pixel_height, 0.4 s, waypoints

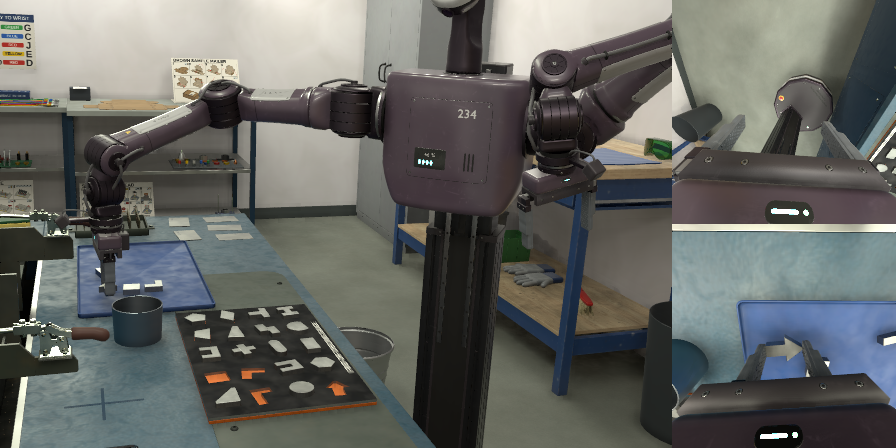R -464 574 1577, 0 100 0, -40 0 92, 51. L 400 340 1296, 17 96 20, -92 23 -32, 110. Base. Camera 621, 1 26 97, 100 -4 0

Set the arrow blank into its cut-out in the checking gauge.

R176285065500505500490 L557230281 B500500500
